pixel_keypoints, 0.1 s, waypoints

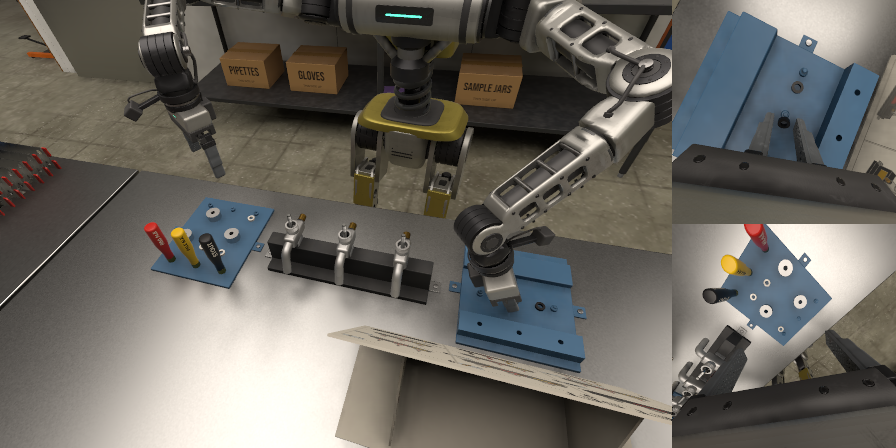R -267 -136 759, 8 68 73, -61 -54 57, 110. L 324 137 692, 50 61 61, -9 74 -67, 29. Base. Camera 1498, -8 -68 -73

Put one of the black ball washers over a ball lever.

R348320500384421501358380500 L656554499672615513670600485 B500500500
